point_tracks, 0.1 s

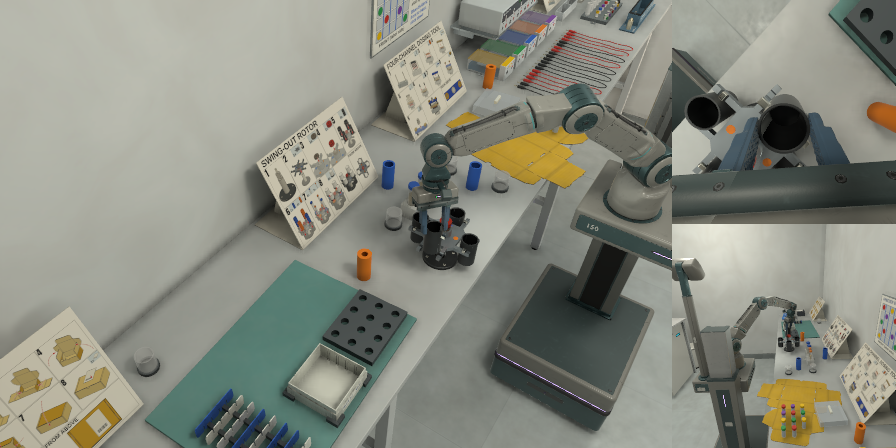R 262 8 1582, 7 85 53, -97 18 -18, 47. Base. Camera 2083, -1 -72 -69
0: (434.2, 186.4, 1.518)
1: (445.0, 223.7, 1.588)
2: (421.3, 228.4, 1.576)
base: (0.000, 0.000, 0.000)

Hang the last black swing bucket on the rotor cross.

0: (433.3, 192.3, 1.532)
1: (442.9, 229.2, 1.601)
2: (421.7, 233.4, 1.590)
